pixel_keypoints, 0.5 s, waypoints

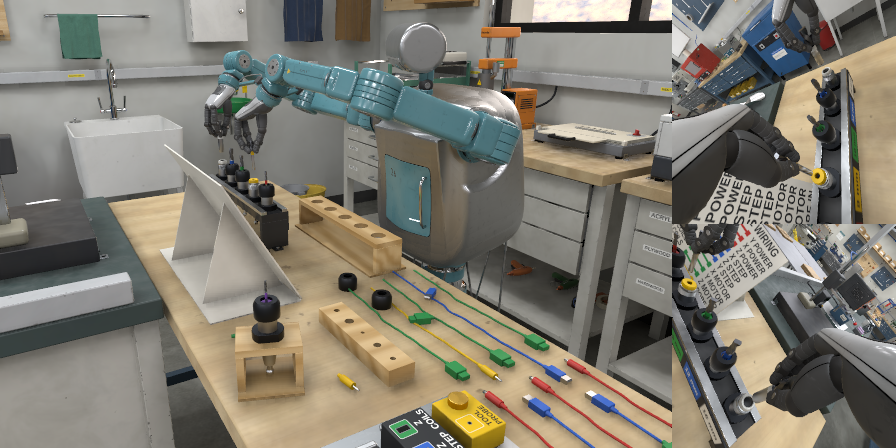R -344 -273 1612, 0 94 33, -58 27 -77, 7, tips 15 34 124, 23 54 125, 7 58 126. L -215 -197 1402, 1 94 34, 94 11 -33, 0, tips 15 -40 124, 24 -51 125, 7 -55 125. Base. Camera 521, 0 -94 -34

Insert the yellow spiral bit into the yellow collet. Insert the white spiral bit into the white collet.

R382307502387367500383368505t500510497i499498500m499493497 L414322503420393503413391503t501496499i499502499m500502499 B500501500
